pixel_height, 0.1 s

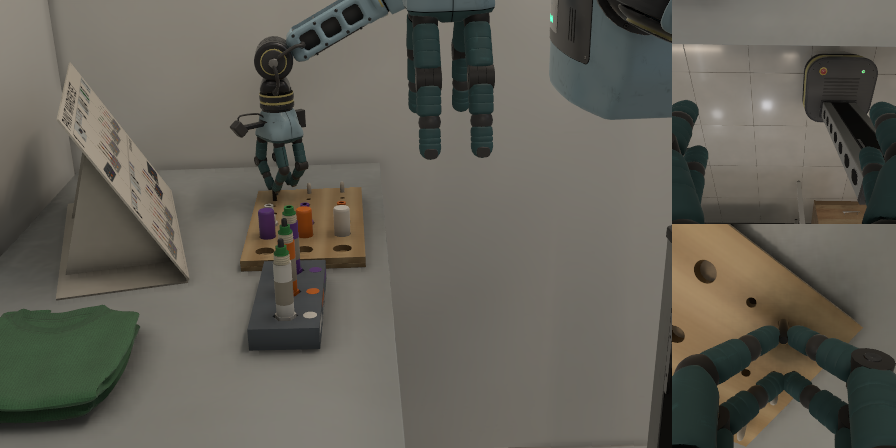R -117 511 1517, 0 100 0, -58 0 81, 3, tips 19 -10 130, 19 9 130, -19 6 128, -19 -6 128. L 80 183 686, 0 100 0, 2 0 100, 112, tips 19 66 131, 19 -66 131, -19 -66 131, -19 66 131. Base. Camera 560, -2 37 93, 100 4 0

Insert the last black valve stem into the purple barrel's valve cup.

R281165077500500500497t500506498i500490496m500493497r500506497 L446116377 B500500500
